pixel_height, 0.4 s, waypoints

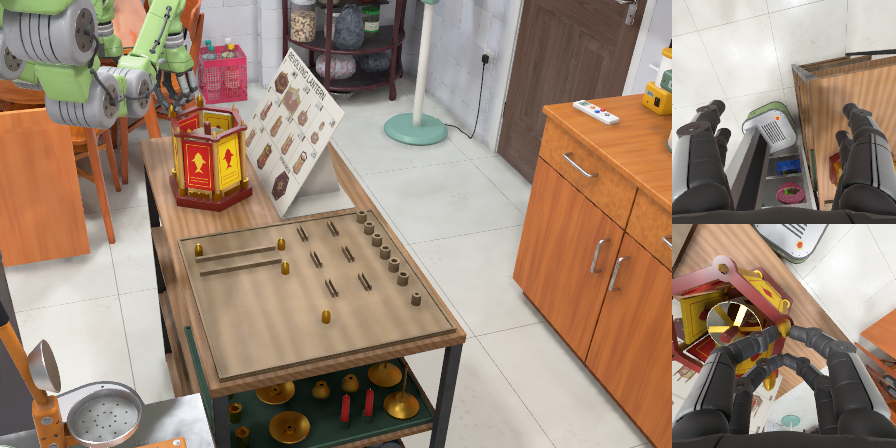R -353 807 1705, 1 100 0, -91 1 42, 8, tips 19 -12 145, 18 13 146, -18 3 145, -18 -6 145. L -570 860 1901, 0 100 -1, 99 0 12, 126, tips 18 74 147, 18 -74 147, -18 -74 147, -18 74 147. Base. Camera 1028, 2 56 83, 100 -4 0

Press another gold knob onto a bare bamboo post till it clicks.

R175101227500500501492t500530481i500457469m500459466r500540468 L108086169500500500500 B500500500
